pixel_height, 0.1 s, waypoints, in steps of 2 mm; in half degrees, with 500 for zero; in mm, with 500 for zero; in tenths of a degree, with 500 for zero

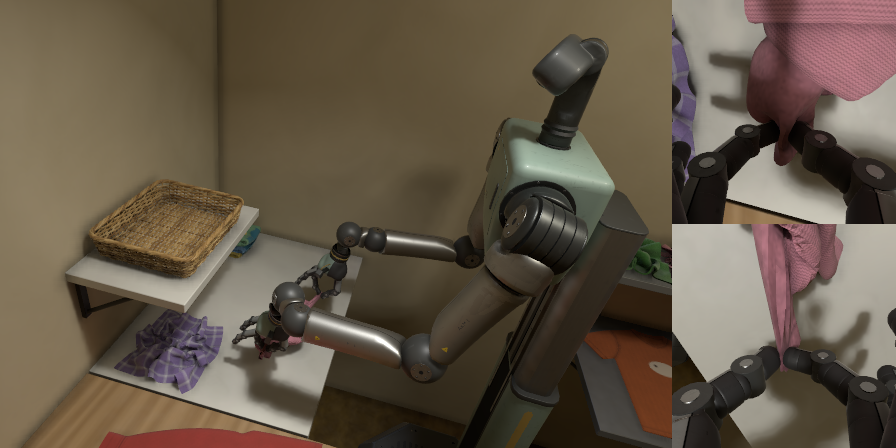R 76 954 1092, -25 97 -4, -83 -19 52, 0, tips 0 -11 143, 23 78 145, 0 6 142, -23 78 145. L -68 948 848, -21 95 21, 94 26 -22, 0, tips 0 11 144, 23 -77 145, 0 -7 147, -23 -78 145. Base. Camera 1833, 7 53 84, 99 -13 0

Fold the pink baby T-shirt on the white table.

R319285452515495508500t500523488i500500500m500469480r500500500 L268339454494501512499t500473484i500500500m500541470r500500500 B500500500
